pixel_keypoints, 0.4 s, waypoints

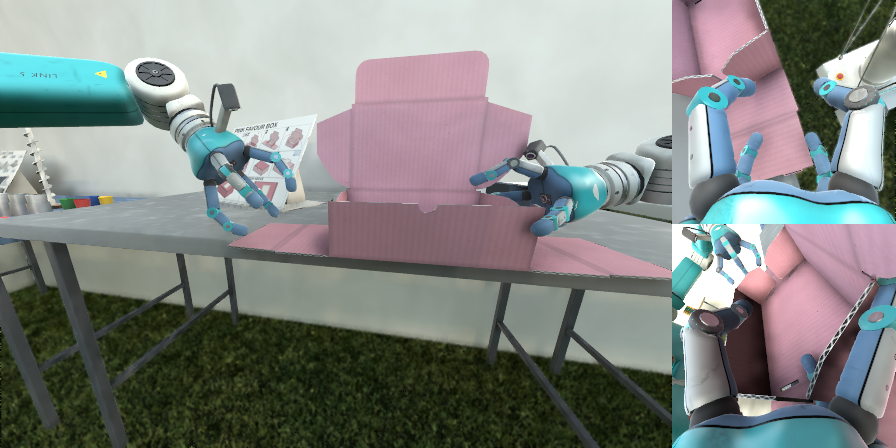R 216 -17 326, -94 24 22, 29 94 20, 71, tips 0 -48 123, 100 0 105, 0 37 122, -96 0 108. L -100 -25 316, 68 73 -2, 5 -7 -100, 77, tips 0 46 123, 44 0 123, 0 -45 123, -45 0 123. Base. Head 10 14. Camera 118, 0 -97 -25

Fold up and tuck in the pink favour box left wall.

R742456508639435503650539511t500500500i500500499m500516500r499500499 L325390409382442370406489405t500501500i502500500m500498500r499500500 B500500500
